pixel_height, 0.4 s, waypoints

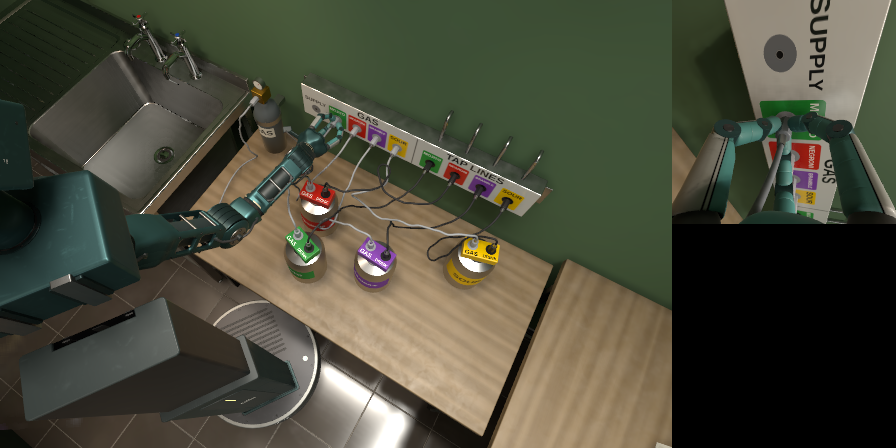R -30 1003 790, 57 17 80, 55 -81 -21, 11, tips 0 -13 149, 12 7 148, -13 7 150. Base. Camera 1293, -2 91 41, 100 2 0

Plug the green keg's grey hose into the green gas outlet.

R333122290500500500503t500499500i501500500m498501501 B500500501
